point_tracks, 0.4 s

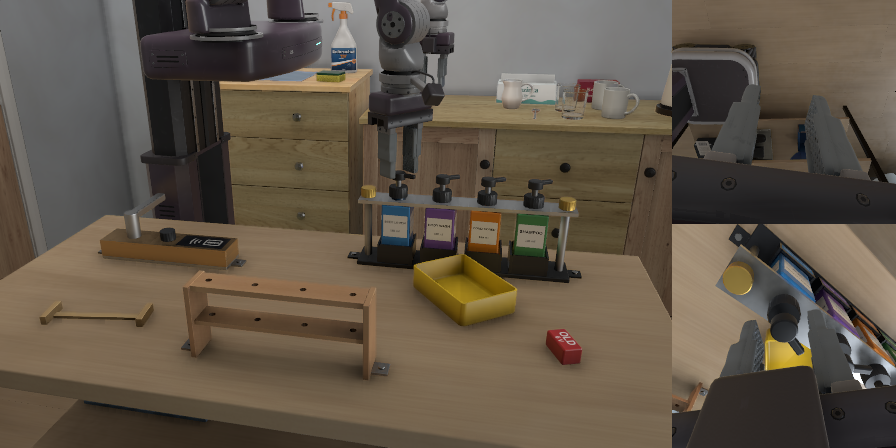R 103 -93 983, 1 93 38, 81 -23 54, 39. L 248 -367 1560, 2 93 38, 90 15 -40, 39. Base. Camera 453, -2 -93 -38
0: (400.3, 91.8, 0.938)
1: (384.4, 169.4, 0.967)
2: (411.5, 162.8, 0.999)
10: (432.8, 32.6, 1.514)
11: (441.9, 81.7, 1.548)
12: (420.0, 80.5, 1.571)
base: (0.000, 0.000, 0.000)

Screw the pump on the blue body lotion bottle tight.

0: (399.8, 114.0, 0.950)
1: (385.9, 190.5, 0.977)
2: (409.2, 182.2, 1.015)
10: (433.0, 32.6, 1.514)
11: (442.1, 81.7, 1.548)
12: (420.2, 80.6, 1.571)
